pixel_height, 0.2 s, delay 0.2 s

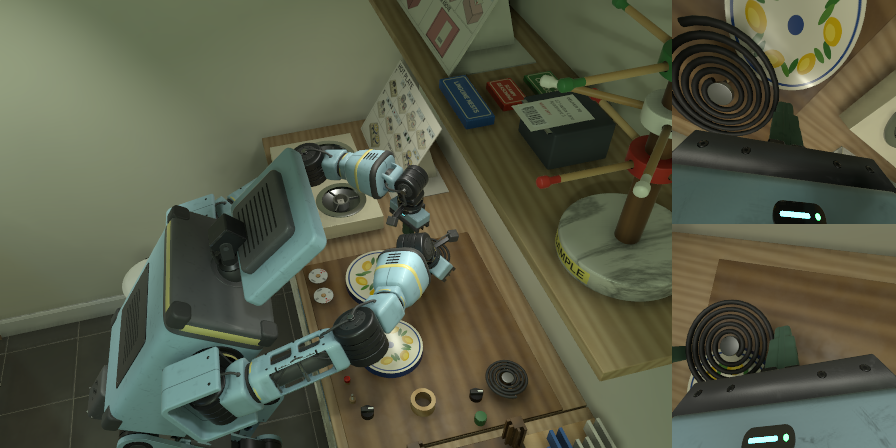R 219 1301 1117, 45 83 33, 60 0 -80, 0. L 129 1301 1248, -2 100 2, -62 -3 78, 0. Base. Camera 1420, -4 70 71, 100 6 0

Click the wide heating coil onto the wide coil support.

R441267120502498501500 L408237121498501498500 B486549582
